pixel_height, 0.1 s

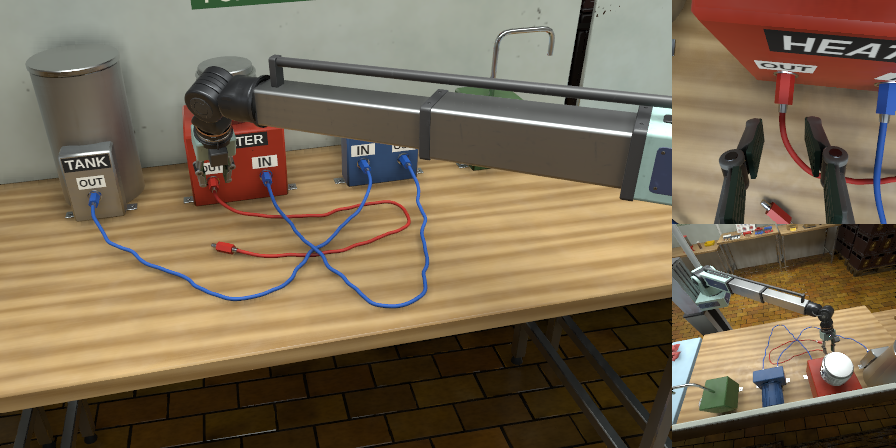R -251 585 1127, -16 89 43, 94 0 34, 36. Base. Camera 684, -1 53 85, 100 2 0

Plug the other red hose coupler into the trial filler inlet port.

R217178108500474500500 B500500500
